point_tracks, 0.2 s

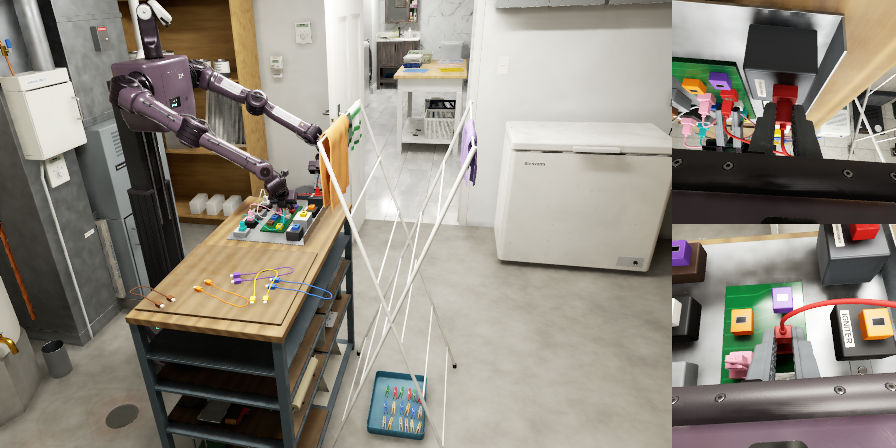R -195 -78 2037, 19 34 92, 97 4 -22, 15. L -78 -160 2115, -14 94 -30, 97 7 -23, 15. Base. Camera 848, -4 -90 -43
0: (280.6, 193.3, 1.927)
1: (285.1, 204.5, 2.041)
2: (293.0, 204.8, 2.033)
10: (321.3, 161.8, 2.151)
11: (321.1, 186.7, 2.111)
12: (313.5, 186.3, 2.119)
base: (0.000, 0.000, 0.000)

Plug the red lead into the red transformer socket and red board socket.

0: (281.5, 196.6, 1.938)
1: (287.2, 208.2, 2.049)
2: (291.7, 208.4, 2.045)
10: (321.2, 162.7, 2.153)
11: (319.3, 187.4, 2.113)
12: (314.9, 187.2, 2.118)
